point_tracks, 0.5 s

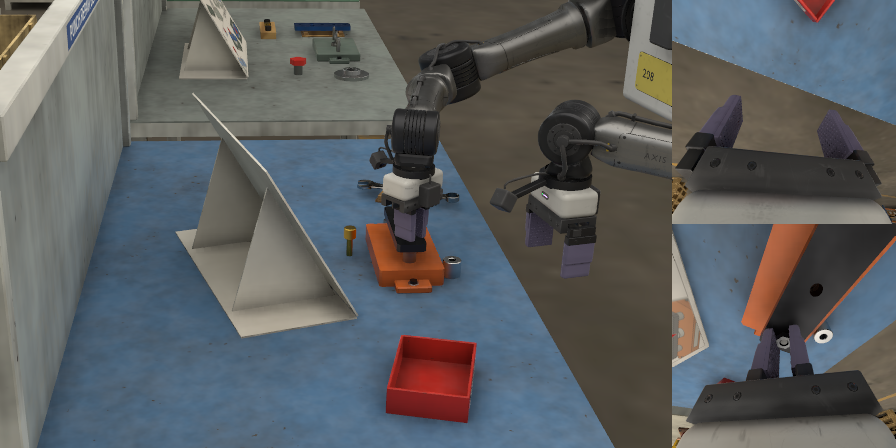R 125 10 1764, -2 92 39, 72 -26 64, 16. L 303 39 1442, -2 92 39, -29 -38 88, 94. Base. Camera 787, 2 -92 -39
0: (413.1, 161.7, 1.717)
1: (402.2, 231.6, 1.753)
2: (416.8, 226.0, 1.776)
10: (565.0, 169.2, 1.394)
11: (536.6, 234.9, 1.492)
12: (576.1, 268.6, 1.392)
base: (0.000, 0.000, 0.000)

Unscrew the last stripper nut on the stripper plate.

0: (413.3, 161.7, 1.717)
1: (412.1, 231.1, 1.756)
2: (407.2, 226.6, 1.773)
10: (565.1, 169.2, 1.394)
11: (536.7, 234.9, 1.491)
12: (576.2, 268.6, 1.391)
